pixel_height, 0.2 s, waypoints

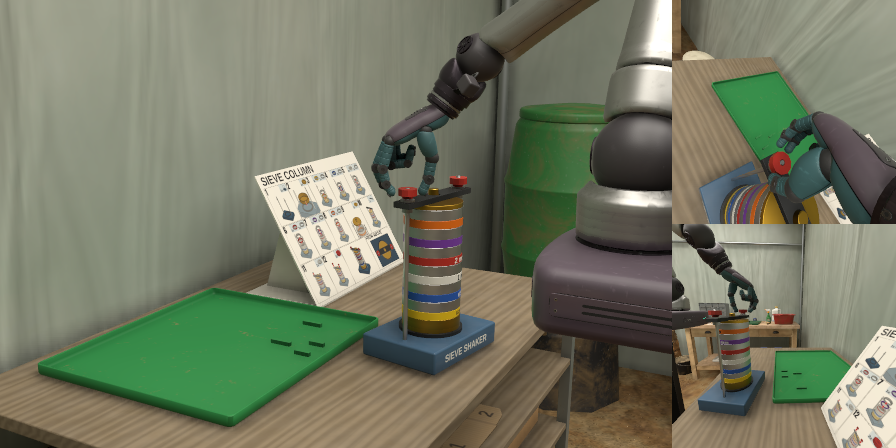R 115 245 1311, 0 100 0, -100 0 5, 36, tips 15 21 124, 24 73 125, 7 72 125, -10 40 66, -22 39 59. Base. Camera 551, 0 23 97, 100 0 0

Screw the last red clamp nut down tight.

R407186307501427501499t500501500i500500500m500500500r500500500l501500499 B500500500
